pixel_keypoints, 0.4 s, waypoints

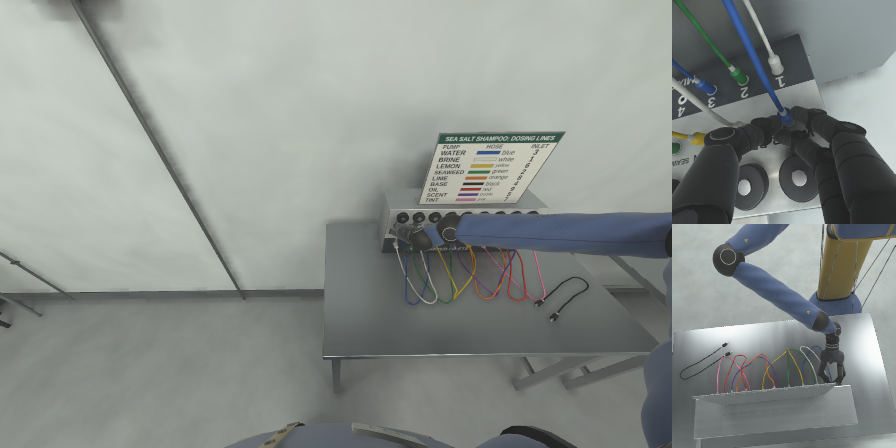R 293 33 994, 4 -6 100, -94 -33 1, 0, tips 0 -13 176, 15 16 178, -15 -3 173. Base. Camera 1744, 0 -73 -68

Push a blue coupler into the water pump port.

R572514501567511501562508501t500498500i500502500m500502500 B500500500
